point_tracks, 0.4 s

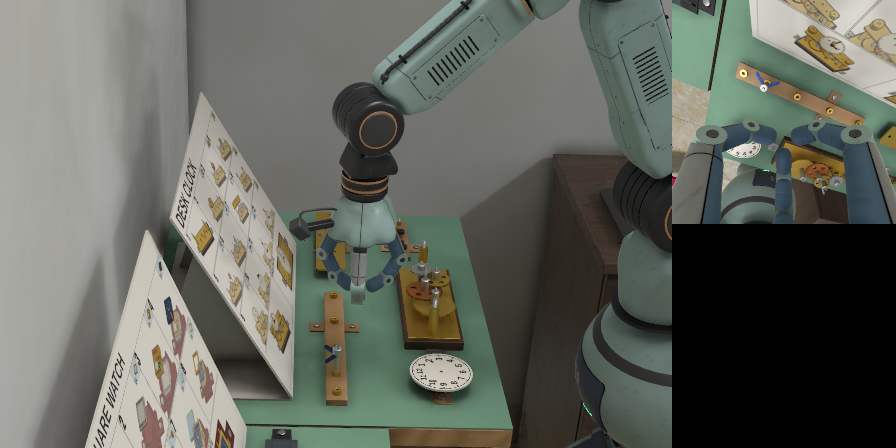R 31 92 1496, -3 88 47, 9 -47 88, 19, tips 0 -18 133, 15 8 132, -15 9 133. Base. Camera 1687, 4 -89 -46
0: (362.2, 212.1, 1.440)
1: (357.3, 299.4, 1.479)
2: (359.3, 284.2, 1.514)
3: (0.000, -0.018, 0.133)
4: (0.015, 0.008, 0.132)
5: (-0.015, 0.009, 0.133)
base: (0.000, 0.000, 0.000)

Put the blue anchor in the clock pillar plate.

0: (343.2, 238.3, 1.410)
1: (329.4, 324.8, 1.452)
2: (348.6, 313.1, 1.479)
3: (0.000, -0.017, 0.133)
5: (-0.015, 0.008, 0.133)
